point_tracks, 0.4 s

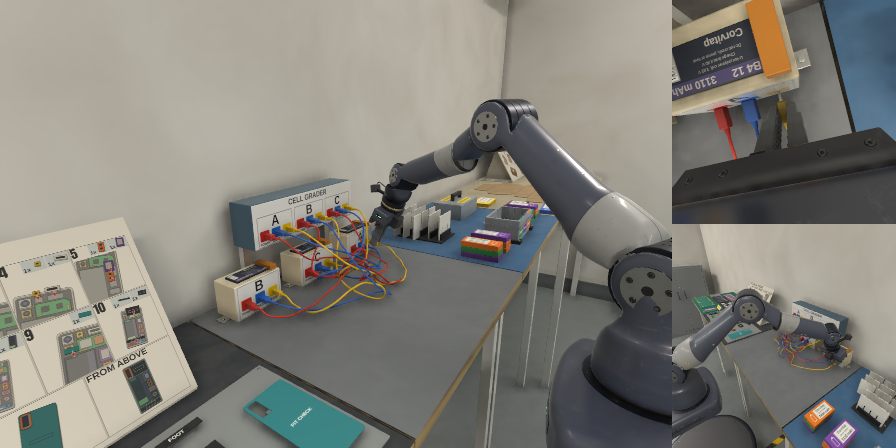R 121 51 1133, -30 81 51, 61 -25 76, 10. Base. Camera 410, -4 -96 -28
0: (389.5, 207.1, 1.073)
1: (372.0, 241.0, 1.122)
2: (377.1, 238.2, 1.145)
base: (0.000, 0.000, 0.000)

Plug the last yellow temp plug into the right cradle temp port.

0: (382.5, 205.8, 1.086)
1: (366.4, 238.9, 1.139)
2: (369.9, 237.1, 1.154)
